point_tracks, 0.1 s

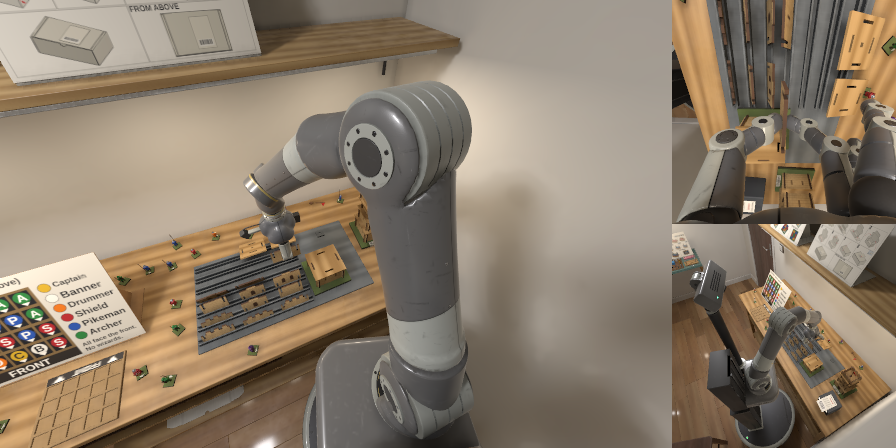R -167 82 781, -2 62 78, -39 -72 57, 0, tips 0 -13 175, 30 106 171, 0 10 177, -30 106 171. Base. Camera 1645, 0 -64 -77
0: (277.4, 225.6, 0.687)
1: (284.6, 250.6, 0.775)
2: (282.9, 245.8, 0.786)
3: (0.000, -0.013, 0.175)
4: (0.030, 0.106, 0.171)
5: (0.000, 0.010, 0.177)
6: (-0.030, 0.106, 0.171)
base: (0.000, 0.000, 0.000)

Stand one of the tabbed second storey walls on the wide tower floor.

0: (295.7, 228.1, 0.673)
1: (300.7, 252.7, 0.763)
2: (298.7, 247.7, 0.774)
3: (0.000, 0.000, 0.170)
4: (0.030, 0.100, 0.174)
5: (0.000, -0.009, 0.169)
6: (-0.030, 0.099, 0.174)
